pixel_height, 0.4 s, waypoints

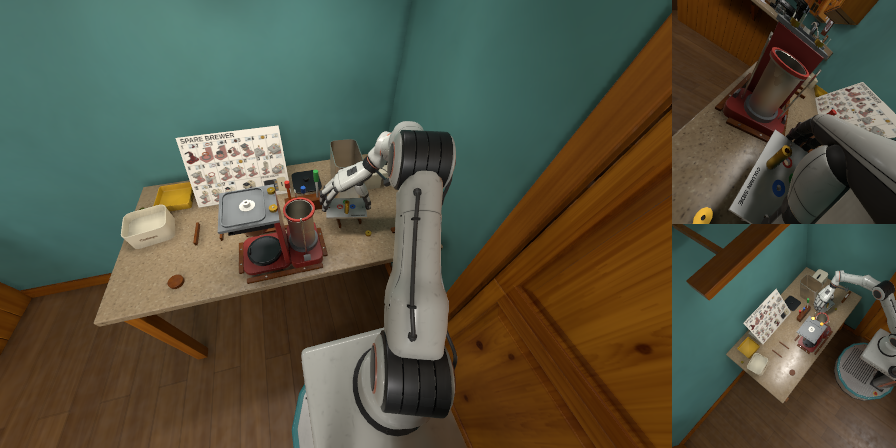R 44 727 692, 0 100 0, -100 0 -4, 136, tips 23 -19 173, 29 157 173, 6 156 174, -18 155 170, -40 147 146. Base. Camera 827, 0 77 64, 100 0 0

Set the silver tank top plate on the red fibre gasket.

R341197167499533501500t495526503i500481506m500488502r501491502l500500500 B500500500
